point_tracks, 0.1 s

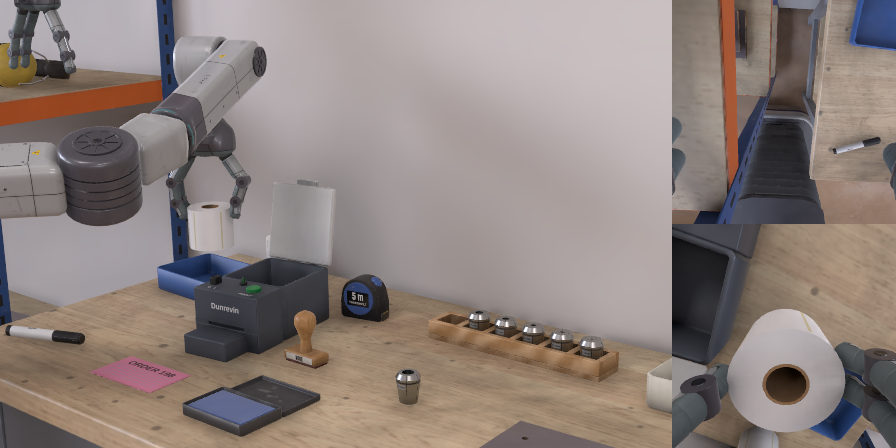R -201 -25 1787, 3 97 25, -97 -3 22, 64, tips 0 -41 146, 12 40 147, -12 42 147. L -494 -273 1892, 3 97 25, 75 15 -65, 126, tips 0 75 145, 12 -74 147, -12 -74 147. Camera 1484, -3 -97 -25
0: (205.0, 133.1, 1.758)
1: (234.4, 208.1, 1.778)
2: (184.2, 206.8, 1.797)
3: (0.000, -0.041, 0.146)
4: (0.012, 0.040, 0.147)
5: (-0.012, 0.042, 0.147)
10: (36.1, -11.3, 1.863)
11: (68.2, 63.4, 1.845)
12: (18.3, 58.9, 1.940)
13: (0.000, 0.075, 0.145)
14: (0.012, -0.074, 0.147)
15: (-0.012, -0.074, 0.147)

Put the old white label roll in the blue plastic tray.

0: (203.7, 133.3, 1.783)
1: (227.5, 207.8, 1.801)
2: (188.6, 205.4, 1.824)
3: (0.000, -0.026, 0.144)
4: (0.012, 0.028, 0.146)
5: (-0.012, 0.031, 0.146)
10: (36.2, -11.3, 1.862)
11: (68.4, 63.4, 1.844)
12: (18.5, 59.0, 1.939)
